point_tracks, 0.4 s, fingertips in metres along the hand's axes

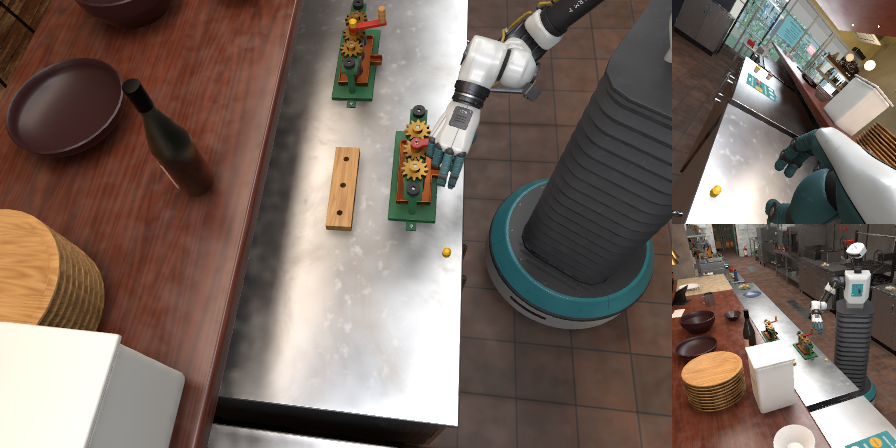R 228 -98 1007, -6 69 72, -43 63 -64, 33, tips 15 23 124, 24 71 125, 7 71 125, -10 40 66, -21 39 60. Base. Camera 1078, -11 -44 -89
0: (464.8, 123.1, 0.921)
1: (453.8, 166.0, 1.024)
2: (446.1, 181.2, 0.990)
3 thumb: (0.015, 0.023, 0.124)
4 index: (0.024, 0.071, 0.125)
5 middle: (0.007, 0.071, 0.125)
6 ring: (-0.010, 0.040, 0.066)
7 little: (-0.021, 0.039, 0.060)
base: (0.000, 0.000, 0.000)

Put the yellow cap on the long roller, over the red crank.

0: (465.0, 121.9, 0.920)
1: (453.8, 165.0, 1.024)
2: (446.2, 180.1, 0.990)
6 ring: (-0.010, 0.040, 0.065)
base: (-0.051, 0.059, 0.009)
